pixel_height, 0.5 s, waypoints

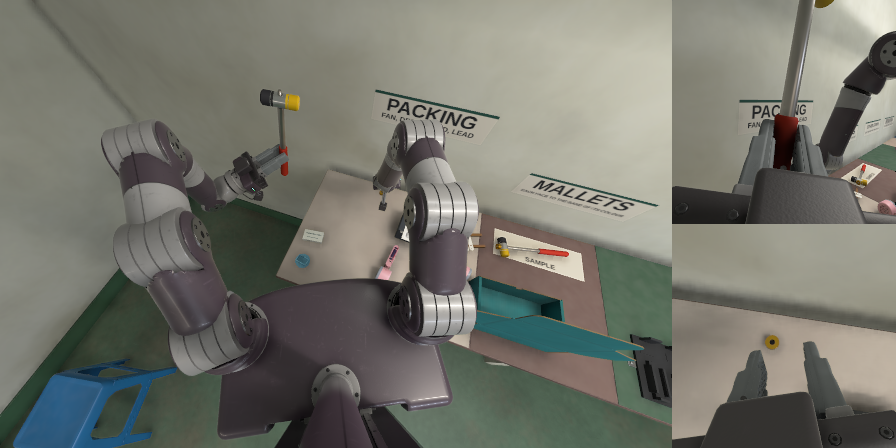R 205 778 597, 22 80 56, 97 -21 -7, 37. L -147 478 465, 86 -30 42, 46 10 -88, 20. Base. Camera 903, 0 88 47, 100 0 0

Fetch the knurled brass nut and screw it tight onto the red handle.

R380188064508561523500 L280153425500500500480 B500500500
